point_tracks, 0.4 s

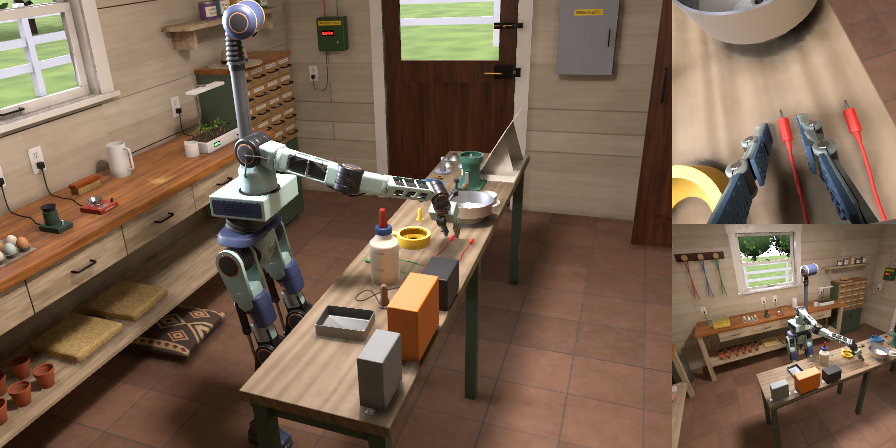R 450 30 2446, 33 51 80, 88 13 -45, 32. Base. Camera 1078, -7 -91 -40
0: (444.6, 214.8, 2.350)
1: (443.9, 229.9, 2.457)
2: (456.9, 231.8, 2.434)
base: (0.000, 0.000, 0.000)

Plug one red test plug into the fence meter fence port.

0: (444.7, 217.0, 2.353)
1: (443.9, 231.9, 2.461)
2: (456.9, 233.8, 2.438)
